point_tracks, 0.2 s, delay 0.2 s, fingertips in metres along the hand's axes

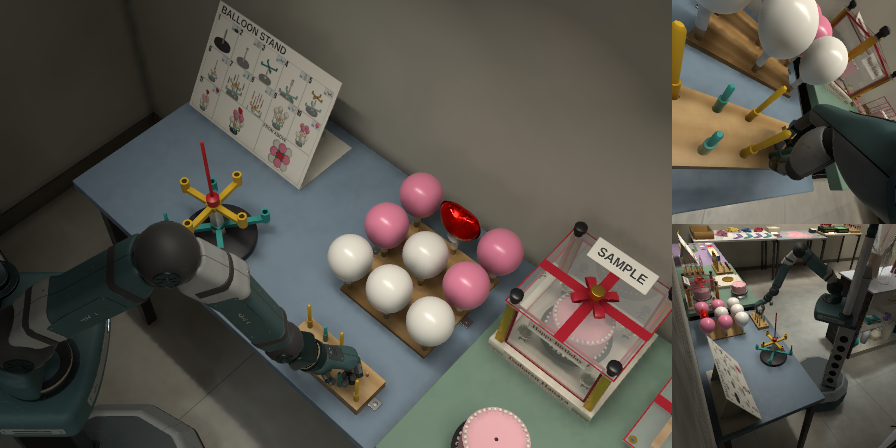R 5 319 1668, -2 65 76, 97 -18 17, 11, tips 15 33 124, 21 61 125, 4 58 125. Base. Camera 1597, 1 -58 -82
0: (338.6, 346.4, 1.577)
1: (330.2, 379.2, 1.665)
2: (344.7, 376.1, 1.671)
3 thumb: (0.015, 0.033, 0.124)
4 index: (0.021, 0.061, 0.125)
5 middle: (0.004, 0.058, 0.125)
base: (0.000, 0.000, 0.000)

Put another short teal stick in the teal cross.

0: (338.6, 346.3, 1.577)
1: (332.2, 378.8, 1.666)
2: (342.7, 376.5, 1.670)
3 thumb: (0.015, 0.037, 0.124)
4 index: (0.021, 0.055, 0.125)
5 middle: (0.004, 0.054, 0.125)
